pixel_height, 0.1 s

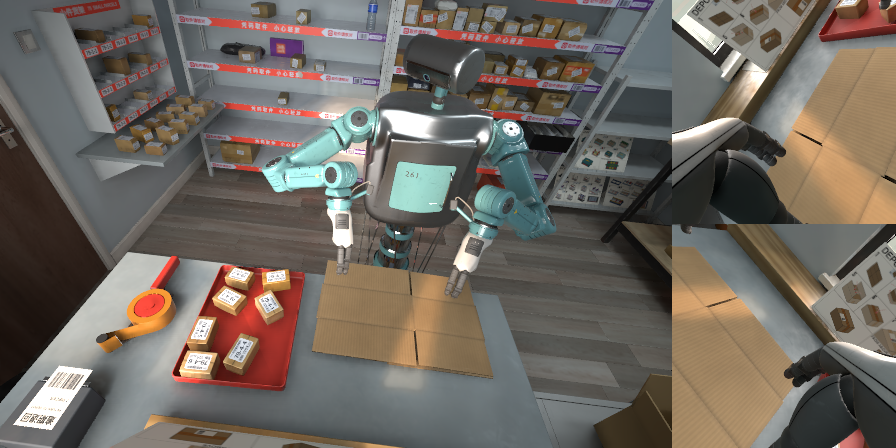R 57 623 595, -1 99 17, 6 17 -98, 96, tips 15 -12 123, 21 106 124, 4 106 125. L 359 623 528, 7 99 15, 44 -16 88, 94, tips 15 8 124, 22 -101 125, 4 -101 126. Base. Camera 797, 4 66 75, 100 -6 0

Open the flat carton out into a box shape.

R341252174500500500500t500500500i500500500m500499500 L454275174500500500501t500500499i500500500m500500500 B461513481
